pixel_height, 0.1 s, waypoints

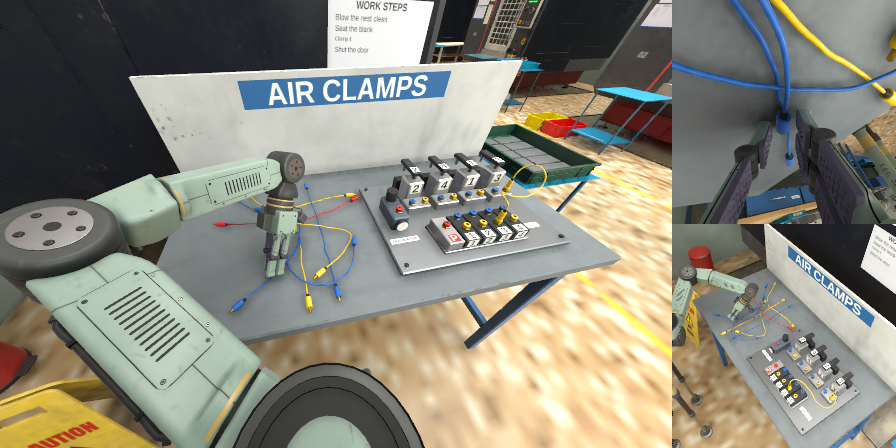R -161 466 332, -18 82 -55, 73 -26 -63, 24. Base. Head -4 44. Camera 493, 0 69 72, 100 0 0

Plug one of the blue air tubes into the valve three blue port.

R271266025500500500500 B500500500 E498497
